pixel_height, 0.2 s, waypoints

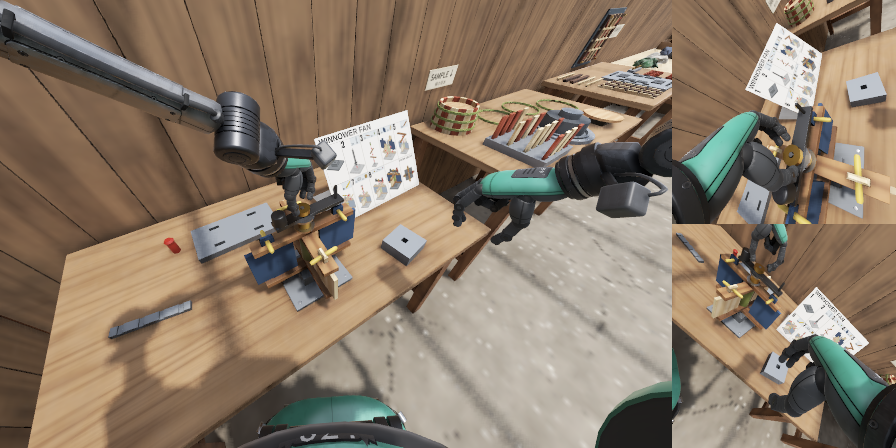R 260 300 274, -1 100 0, -69 0 73, 50, tips 15 14 124, 24 79 125, 6 79 125, -10 40 66, -22 39 59. L -72 313 359, 0 100 0, -28 0 -96, 40, tips 15 -19 124, 24 -74 125, 6 -74 125, -10 -41 66, -21 -39 60. Base. Head -3 41. Camera 591, 0 73 69, 100 -1 0

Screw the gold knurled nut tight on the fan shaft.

R477227291500500500499i500500500m500500500r500500500l500500500 L301201277501448500499t500500500i500500500m500500500l500500500 B500500500
